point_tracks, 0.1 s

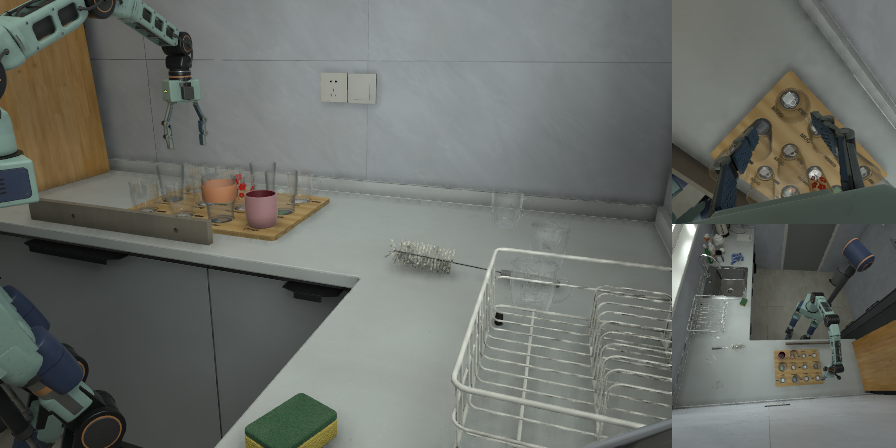R -450 -248 1643, 1 95 33, 78 -21 59, 91. Base. Camera 447, -1 -95 -31
0: (181.6, 100.1, 1.604)
1: (168.1, 143.0, 1.610)
2: (202.7, 138.4, 1.676)
base: (0.000, 0.000, 0.000)

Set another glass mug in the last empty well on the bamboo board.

0: (172.2, 94.3, 1.558)
1: (151.2, 139.2, 1.552)
2: (200.2, 133.3, 1.642)
